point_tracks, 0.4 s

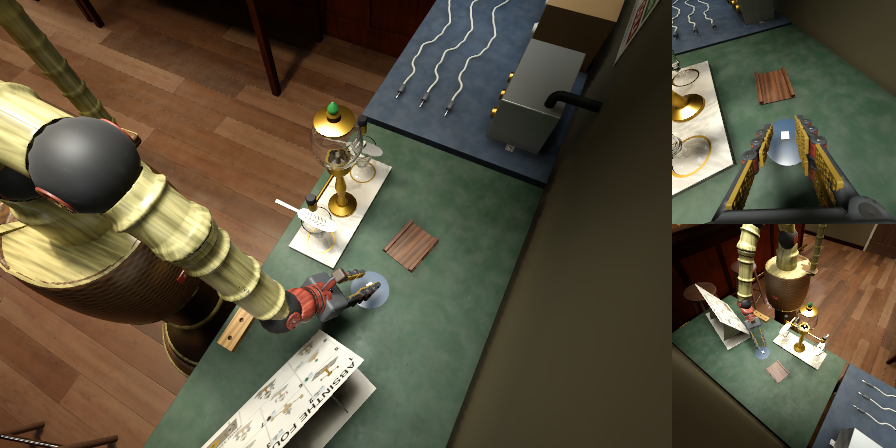R 68 142 966, 63 -9 77, 58 72 -39, 36. Base. Camera 1862, -6 -44 -89
0: (331.5, 292.4, 0.874)
1: (356.2, 272.7, 0.977)
2: (370.1, 290.5, 0.955)
base: (0.000, 0.000, 0.000)

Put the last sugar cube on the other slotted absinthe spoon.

0: (333.8, 295.1, 0.901)
1: (358.9, 277.3, 1.002)
2: (370.3, 292.4, 0.983)
